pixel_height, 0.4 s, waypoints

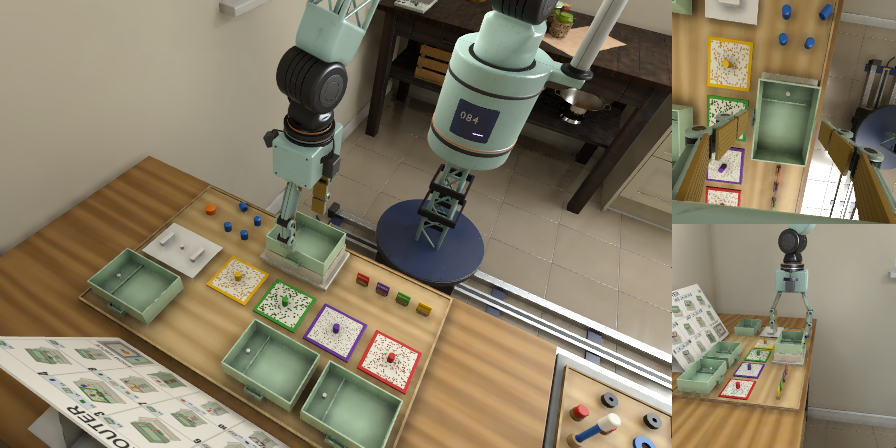R -12 656 601, -1 100 0, 47 0 88, 118. Base. Camera 784, 6 73 68, 100 -9 0

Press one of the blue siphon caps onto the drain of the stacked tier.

R268207144500500499460 B500500500
